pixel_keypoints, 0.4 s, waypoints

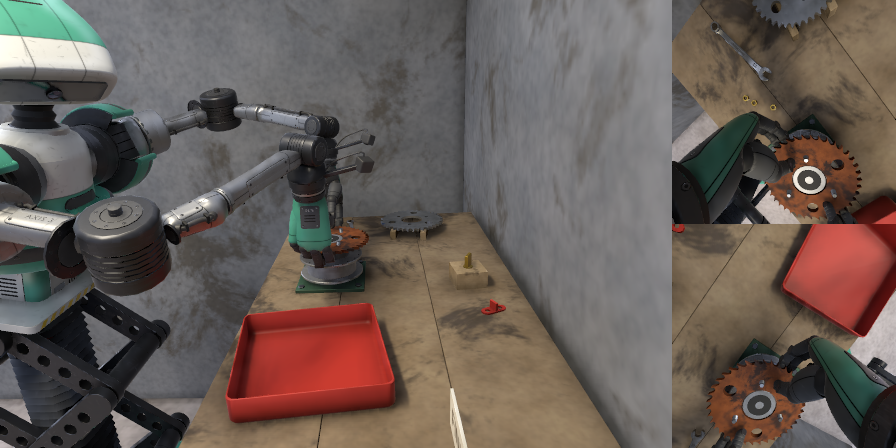R -19 47 913, 11 39 91, -2 92 -39, 11, tips 15 37 125, 24 64 126, 6 62 126, -10 40 66, -22 39 60. L -8 5 1031, -2 87 -49, -12 -49 -86, 17, tips 15 -33 125, 24 -66 126, 6 -65 126, -10 -40 66, -22 -39 60. Base. Camera 1249, -7 -95 -32

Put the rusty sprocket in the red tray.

R479492497489521495488535499t501510496i499490497m500490496r500500497l501500498 L497430498494491502495501494t500492500i500503499m500500500r500499500l501500500 B500500500
